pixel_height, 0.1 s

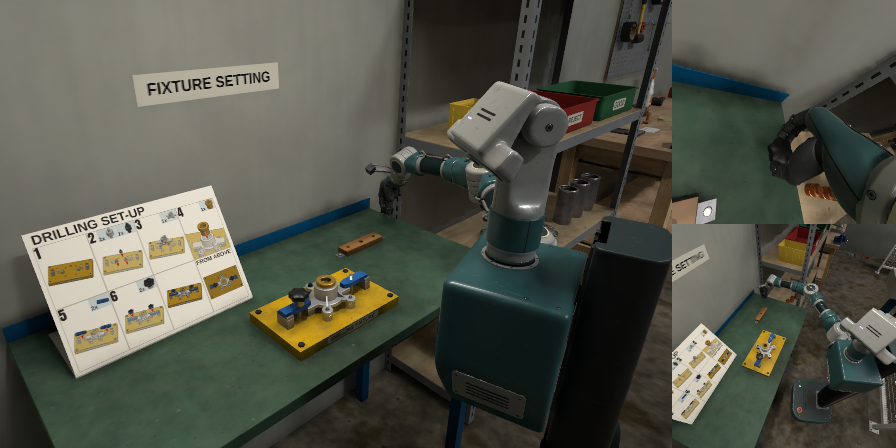R 171 618 1478, -2 100 0, -18 -1 98, 36, tips 15 21 124, 23 71 125, 6 72 125, -10 41 57, -21 41 52. Base. Camera 678, 0 42 91, 100 0 0

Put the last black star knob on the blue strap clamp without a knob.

R386206062500499500486t501519495i499491498m500491497r499501499l500500499 B500500500
